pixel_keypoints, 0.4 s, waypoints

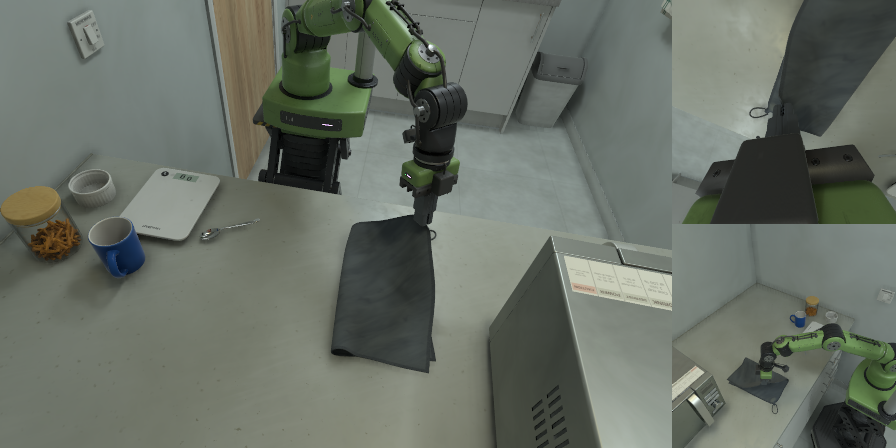R 170 -14 782, 2 78 62, -88 31 -36, 3. Camera 684, 6 -69 -72

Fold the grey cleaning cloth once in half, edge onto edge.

R561404490561482492549488489
